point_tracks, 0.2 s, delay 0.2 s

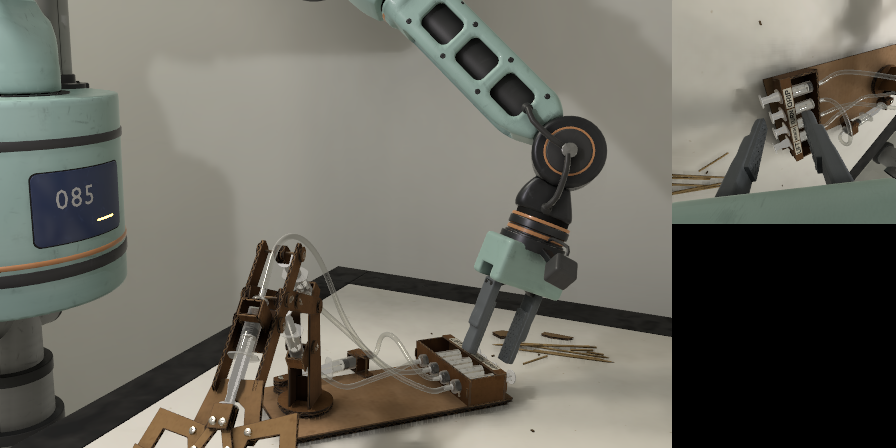R 162 143 806, -35 93 8, -86 -29 -42, 40. Camera 356, 1 -97 -23
0: (527.2, 252.2, 0.797)
1: (506.8, 362.0, 0.819)
2: (463.8, 350.1, 0.793)

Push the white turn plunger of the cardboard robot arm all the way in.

0: (535.4, 175.0, 0.802)
1: (521.8, 288.5, 0.828)
2: (465.0, 269.5, 0.794)
